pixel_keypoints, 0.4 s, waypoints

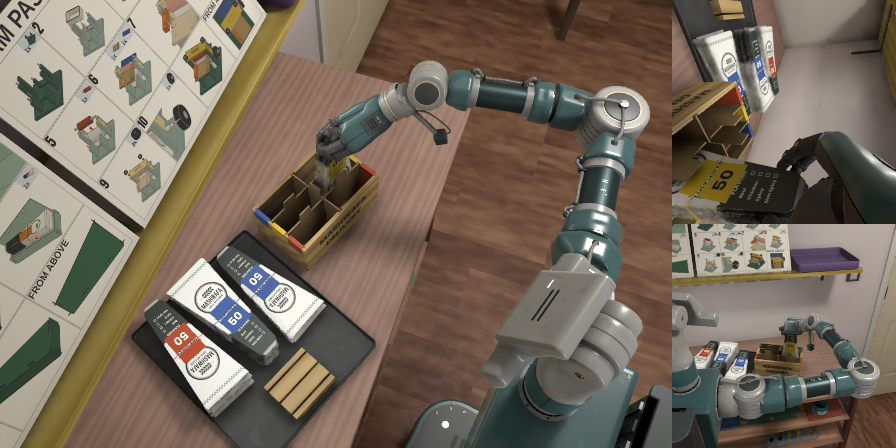R 3 -170 1281, -53 -4 84, -62 69 -36, 45, tips 16 22 124, 24 83 126, 6 81 125, -10 43 56, -22 42 51. Base. Camera 1317, -4 -45 -89

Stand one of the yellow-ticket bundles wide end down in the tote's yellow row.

R535373515508367511493391515t498512498i499495500m500493499r500499500l501500500 B499500500
